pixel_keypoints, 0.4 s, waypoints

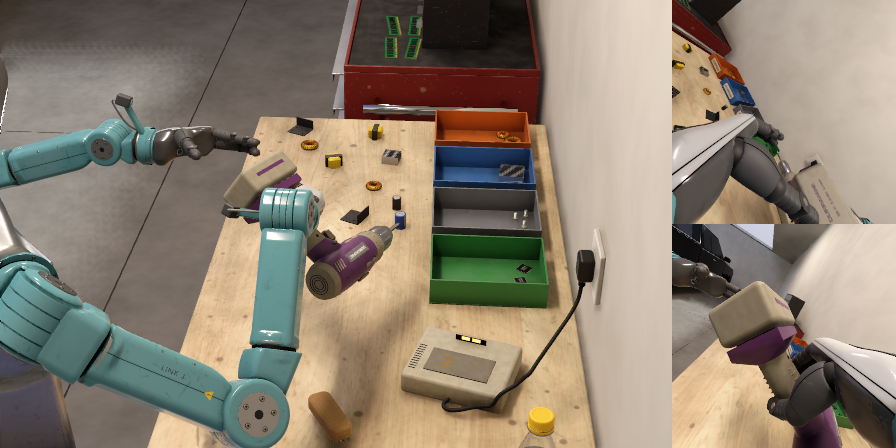R -62 19 1762, -12 59 80, 41 -70 58, 19, tips 14 26 122, 18 61 124, 4 60 125. L -185 -123 1860, 65 26 -71, -76 17 -63, 96, tips 15 12 123, 21 -106 124, 4 -106 125. Camera 1117, -1 -86 -52

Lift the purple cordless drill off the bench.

R485447490459510496467496490t504529490i501479491m501489493 L348366500359396500416382500i500500500m500500500
